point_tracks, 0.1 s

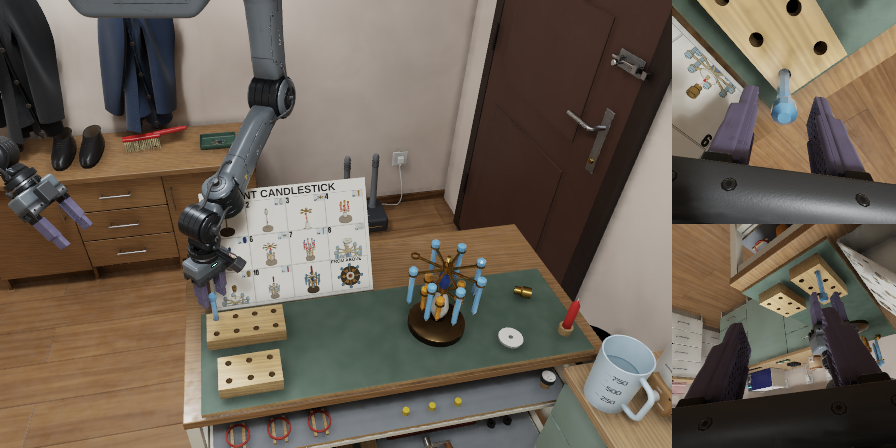R -556 19 1109, 57 75 35, 32 -59 74, 60. L -287 165 1212, -2 80 60, -60 47 -65, 42. Base. Camera 1016, 2 -78 -63
0: (28.9, 188.2, 1.067)
1: (59.3, 243.4, 1.079)
2: (85.3, 220.7, 1.138)
10: (204.6, 254.9, 1.139)
11: (201.0, 301.9, 1.192)
12: (221.0, 286.9, 1.232)
base: (0.000, 0.000, 0.000)

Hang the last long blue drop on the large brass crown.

0: (29.1, 188.2, 1.067)
1: (59.5, 243.4, 1.079)
2: (85.5, 220.7, 1.139)
10: (204.6, 254.8, 1.139)
11: (206.2, 297.8, 1.202)
12: (215.9, 290.5, 1.221)
